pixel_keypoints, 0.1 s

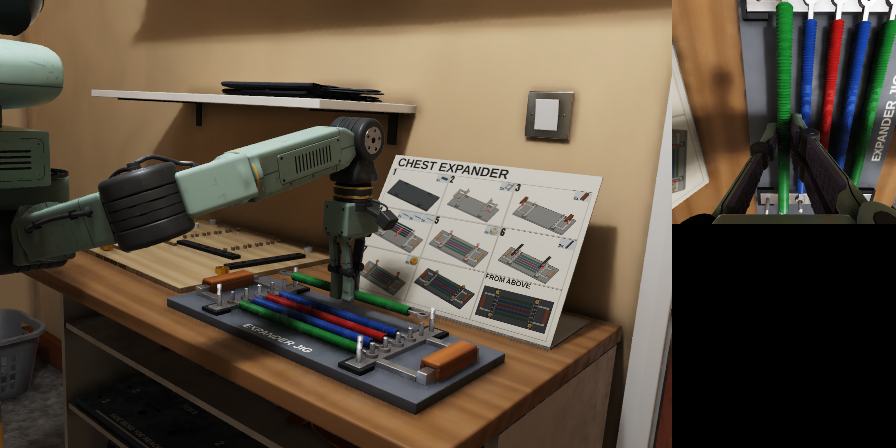R 20 106 1013, -5 98 19, -67 11 -74, 15. Base. Camera 354, 5 -98 -19

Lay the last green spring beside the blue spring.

R515494503517598500506602506
